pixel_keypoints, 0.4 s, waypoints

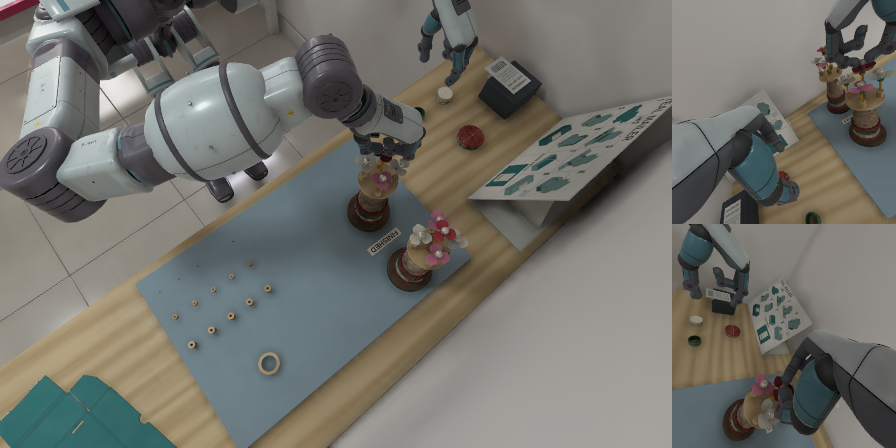R 96 -136 740, -4 35 94, 100 4 3, 0, tips 24 42 133, 27 69 136, 9 54 88. L 222 -342 835, -4 35 94, -62 -75 25, 36, tips 22 -19 153, 21 -97 155, 9 -54 93. Base. Camera 949, 4 -34 -94

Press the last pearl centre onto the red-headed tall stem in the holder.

R561339499545396499555397499t500504499i500496499m500501495 L619196500591251501610279499t500499500i500500500m500500500 B501500500
